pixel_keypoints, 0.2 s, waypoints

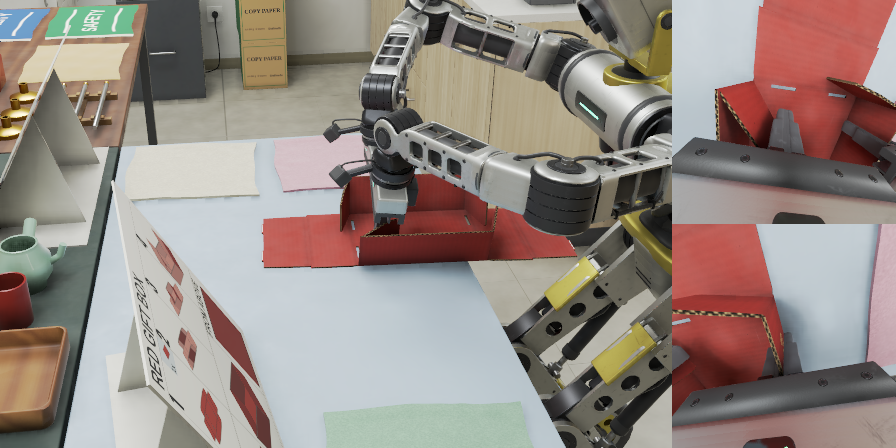R 79 -35 1579, 2 91 42, -8 -42 91, 2. L 72 17 1448, -11 74 66, -3 -67 74, 0. Base. Camera 739, -1 -88 -48

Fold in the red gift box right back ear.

R543381502543477504542472501 L552431500542508501543523499
